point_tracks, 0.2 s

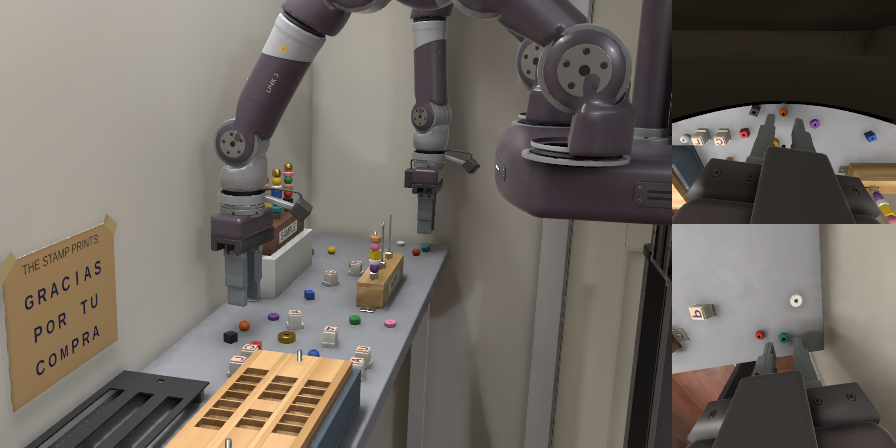R 183 4 1603, -2 97 22, 26 -21 94, 26. L -134 101 1149, -1 97 24, 42 -21 88, 26. Base. Camera 424, 2 -97 -23
0: (427.8, 166.5, 1.576)
1: (423.1, 227.3, 1.581)
2: (426.5, 222.5, 1.625)
10: (242.1, 212.1, 1.120)
11: (251.3, 287.9, 1.169)
12: (234.7, 297.0, 1.128)
base: (0.000, 0.000, 0.000)

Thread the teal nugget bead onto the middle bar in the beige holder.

0: (427.5, 172.0, 1.577)
1: (423.1, 232.8, 1.582)
2: (427.0, 227.7, 1.626)
10: (242.2, 212.1, 1.120)
11: (251.4, 287.9, 1.169)
12: (234.7, 296.9, 1.128)
